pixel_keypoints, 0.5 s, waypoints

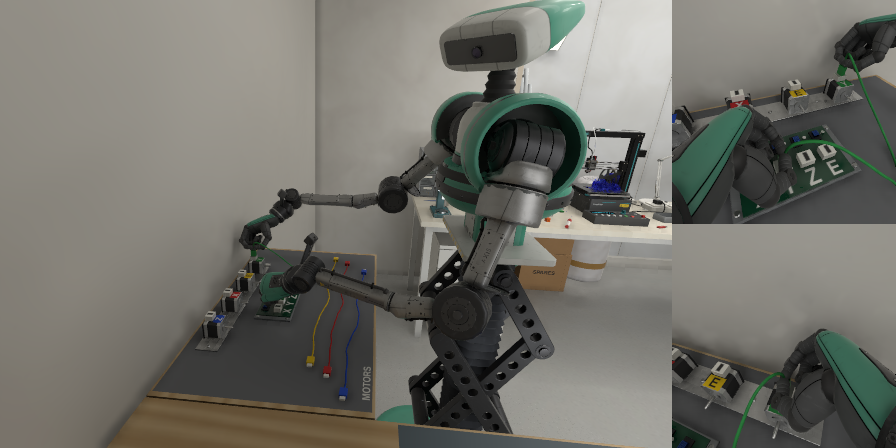R -263 88 1180, -8 94 -33, -100 -7 4, 0, tips 19 38 105, 19 52 106, 7 44 70, -10 40 62, -21 39 56. L -149 188 1018, 6 53 85, 98 11 -14, 0, tips 19 -39 105, 19 -52 107, 7 -43 72, -10 -40 64, -21 -39 58. Base. Camera 562, 2 -94 -34

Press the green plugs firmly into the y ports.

R422489501421543501412542502t499508497i502492497m500500494r500501496l500501496 L436577502448605501441604501t500491496i502509496m500500494r500499494l500500496 B500500500
